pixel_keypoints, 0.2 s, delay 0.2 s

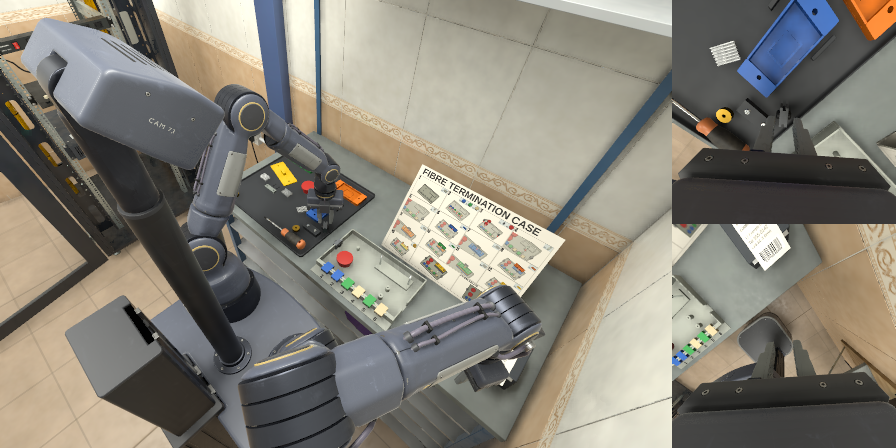R 229 275 630, -2 65 76, 28 73 -62, 26. L -36 -16 1127, -3 65 76, 100 6 -1, 25. Base. Camera 902, 2 -65 -76

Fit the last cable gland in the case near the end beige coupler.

R641679500 L489461514492498513485498513 B500500500
